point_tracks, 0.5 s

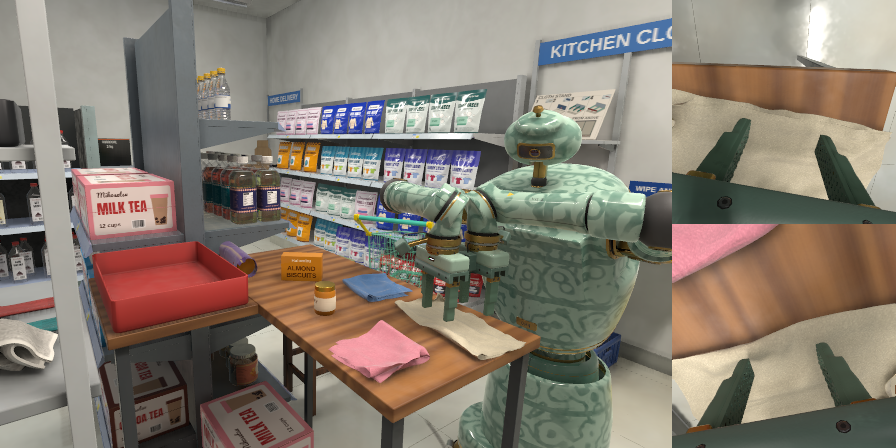R 207 171 824, -2 98 21, -40 -20 90, 61. L 296 167 855, -2 98 19, 41 18 -89, 63. Base. Camera 374, 2 -98 -20
0: (441.0, 250.1, 0.799)
1: (449.5, 314.9, 0.788)
2: (424.8, 299.6, 0.860)
10: (479.9, 246.8, 0.833)
11: (489.6, 309.2, 0.818)
12: (461.3, 295.2, 0.893)
base: (0.000, 0.000, 0.000)

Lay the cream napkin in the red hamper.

0: (441.7, 254.4, 0.798)
1: (450.7, 319.3, 0.787)
2: (425.0, 303.9, 0.858)
10: (479.6, 250.3, 0.836)
11: (489.4, 312.6, 0.821)
12: (461.1, 298.3, 0.895)
